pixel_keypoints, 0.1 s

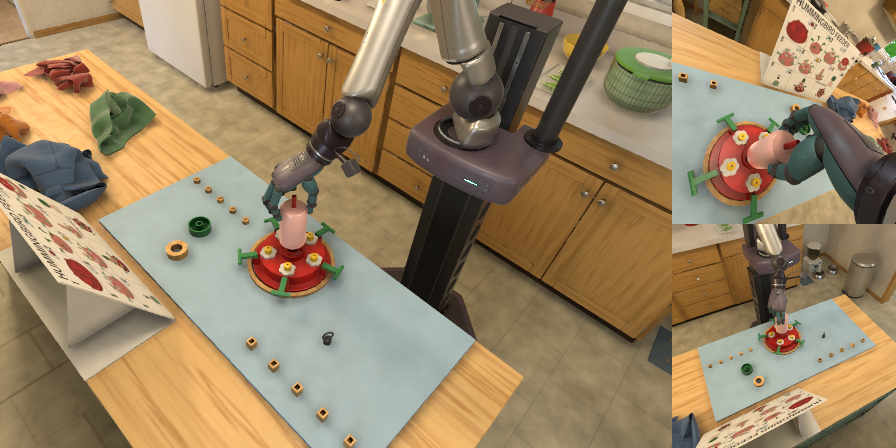R -91 -27 952, -7 69 72, -96 16 -24, 50, tips 16 12 125, 23 76 125, 6 76 125, -10 43 56, -22 42 51. Base. Camera 843, 9 -70 -71

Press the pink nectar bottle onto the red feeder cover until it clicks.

R456417505468480503443486507t503544487i498477494m500478492r500500500l501499501
